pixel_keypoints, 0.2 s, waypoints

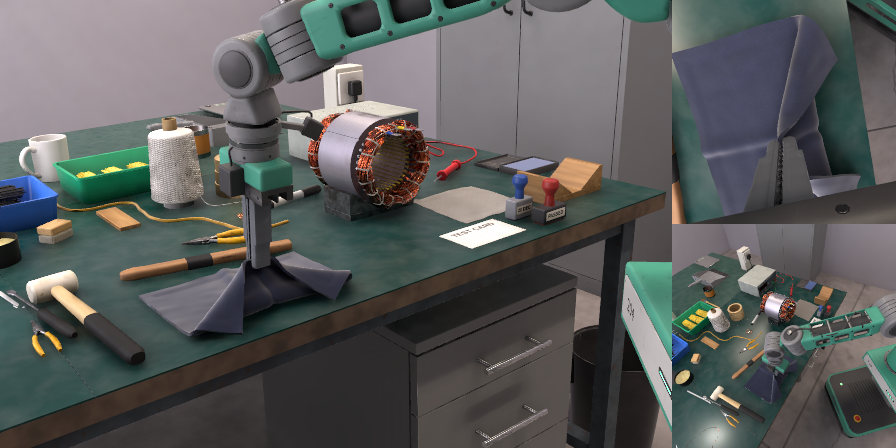R -105 44 1003, -1 91 40, 58 33 -74, 3. Camera 1194, -5 -94 -33

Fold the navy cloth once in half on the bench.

R414421511414540509420547512
